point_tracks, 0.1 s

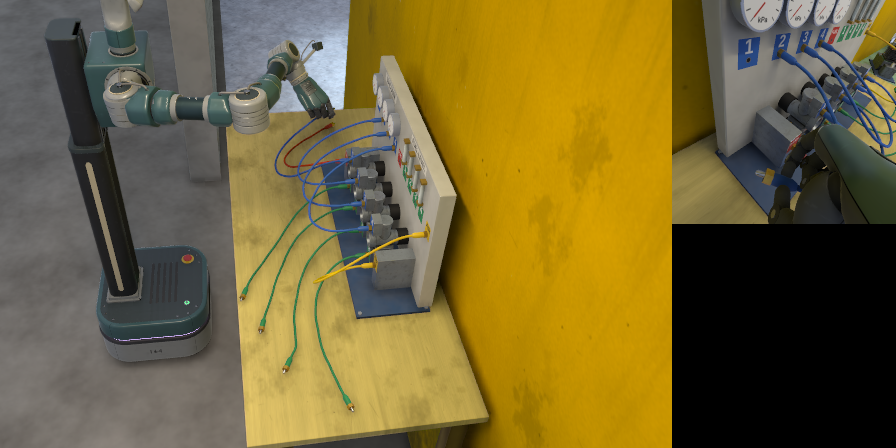R -30 -332 2002, 27 55 79, 55 59 -59, 1, tips 18 35 105, 19 58 108, 7 45 62, -10 43 56, -22 42 51. Base. Camera 1295, 5 -73 -68
0: (313.7, 86.8, 1.907)
1: (323.4, 112.9, 2.008)
2: (327.1, 116.3, 1.995)
3: (0.018, 0.035, 0.105)
4: (0.019, 0.058, 0.108)
5: (0.007, 0.045, 0.062)
6: (-0.010, 0.043, 0.056)
7: (-0.022, 0.042, 0.051)
base: (0.000, 0.000, 0.000)

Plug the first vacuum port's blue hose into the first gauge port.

0: (324.0, 83.7, 1.879)
1: (335.3, 111.8, 1.975)
2: (337.8, 115.4, 1.962)
3: (0.019, 0.043, 0.102)
4: (0.021, 0.049, 0.103)
6: (-0.011, 0.042, 0.057)
7: (-0.021, 0.042, 0.051)
